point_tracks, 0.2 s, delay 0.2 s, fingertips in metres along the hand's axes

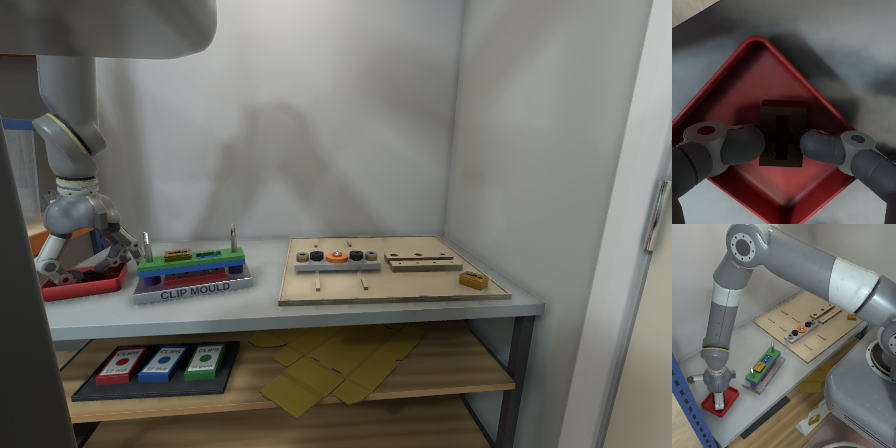R -500 104 672, -14 93 34, 41 -26 87, 24, tips 0 -26 158, 30 95 177, 0 21 160, -30 95 176. Camera 292, 1 -97 -25
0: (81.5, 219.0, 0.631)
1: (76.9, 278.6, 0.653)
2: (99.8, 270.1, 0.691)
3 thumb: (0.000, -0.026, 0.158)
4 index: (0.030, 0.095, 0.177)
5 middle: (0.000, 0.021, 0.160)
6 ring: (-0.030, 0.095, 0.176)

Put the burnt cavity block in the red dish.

0: (81.6, 219.5, 0.632)
1: (75.1, 279.8, 0.651)
2: (101.5, 270.0, 0.694)
3 thumb: (0.000, -0.030, 0.158)
5 middle: (0.000, 0.025, 0.160)
6 ring: (-0.030, 0.096, 0.176)
